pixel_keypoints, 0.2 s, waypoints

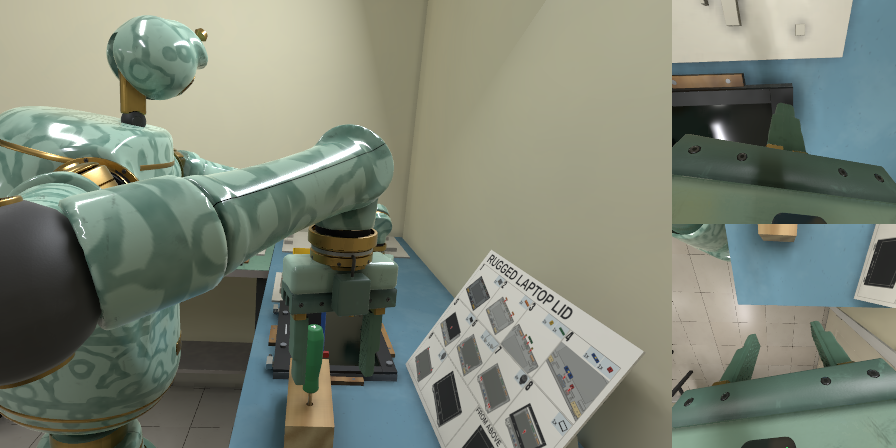R -3 153 486, -7 98 21, 95 -1 32, 66. L 85 196 1206, -7 97 22, 98 11 -17, 0. Base. Camera 488, 7 -97 -21

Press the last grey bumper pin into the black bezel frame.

R504551500458717500533704500 L535549502536614501525612502 B500500500
